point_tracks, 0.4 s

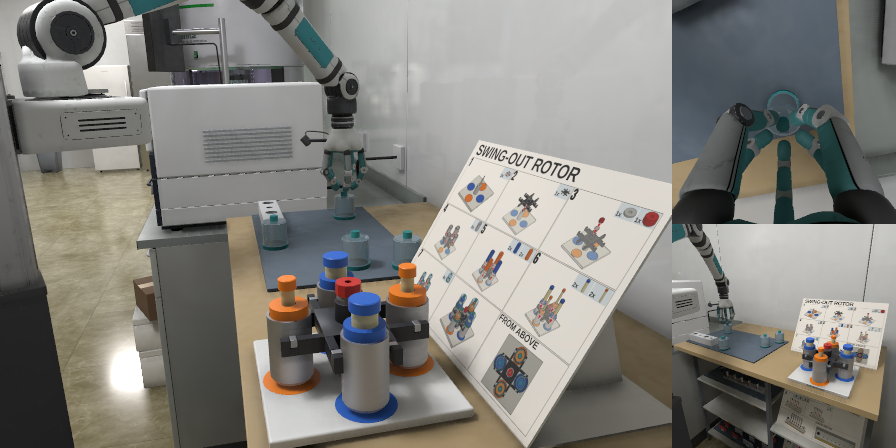R 20 -105 1413, 2 97 26, 86 -15 48, 31, tips 0 -23 146, 22 -7 146, 13 19 146, -14 19 146, -22 -7 146. Base. Camera 376, -3 -96 -27
0: (341.8, 138.1, 1.381)
1: (334.5, 184.7, 1.401)
2: (350.8, 182.5, 1.425)
3: (0.000, -0.023, 0.146)
4: (0.022, -0.007, 0.146)
5: (0.013, 0.019, 0.146)
6: (-0.014, 0.019, 0.146)
7: (-0.022, -0.007, 0.146)
base: (0.000, 0.000, 0.000)

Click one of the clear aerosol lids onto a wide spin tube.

0: (341.3, 143.9, 1.384)
1: (335.7, 190.1, 1.406)
2: (349.0, 188.1, 1.426)
3: (0.000, -0.017, 0.147)
4: (0.018, -0.006, 0.146)
5: (0.011, 0.016, 0.146)
6: (-0.012, 0.015, 0.146)
7: (-0.018, -0.006, 0.146)
